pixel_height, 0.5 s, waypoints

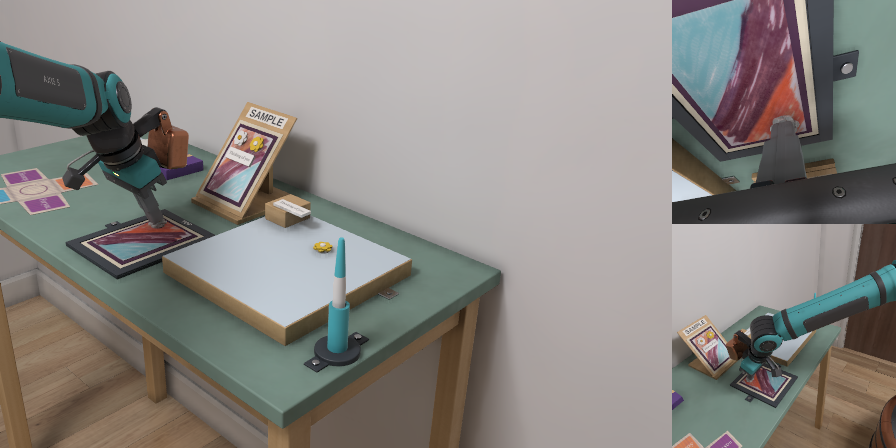R -289 512 1090, 25 93 27, -73 0 68, 0. Camera 514, 2 43 90, 100 -4 0

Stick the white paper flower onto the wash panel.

R154205019499500500501
